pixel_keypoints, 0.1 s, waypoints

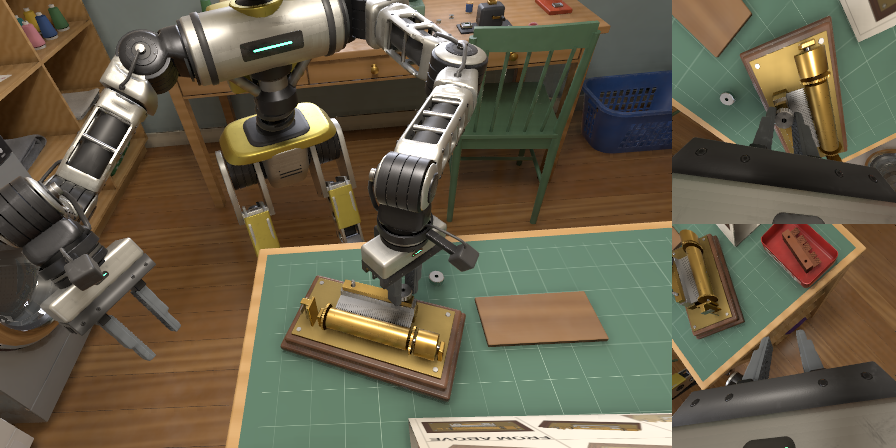R -228 144 534, 52 75 41, -48 65 -59, 35. L 100 100 626, 10 71 70, -80 47 -37, 23. Base. Camera 1413, -10 -71 -70

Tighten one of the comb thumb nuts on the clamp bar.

R251567499337641499307693499 L567515499555595520577601479 B500500500
